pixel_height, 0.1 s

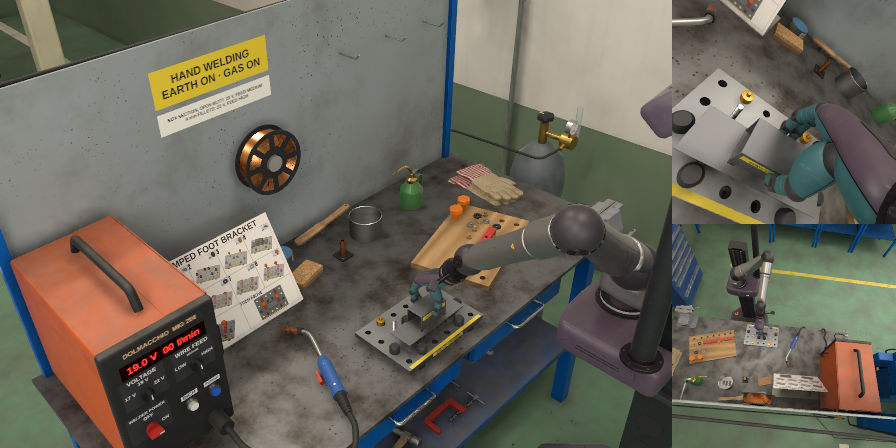R 186 1230 1386, 0 100 -1, -68 0 74, 45, tips 15 17 124, 24 77 126, 6 77 125, -10 43 56, -22 42 51. Base. Camera 1332, -3 57 82, 100 5 0

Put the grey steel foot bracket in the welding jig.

R426304104500500500485t502525494i499487498m500488497r500500500l500500500
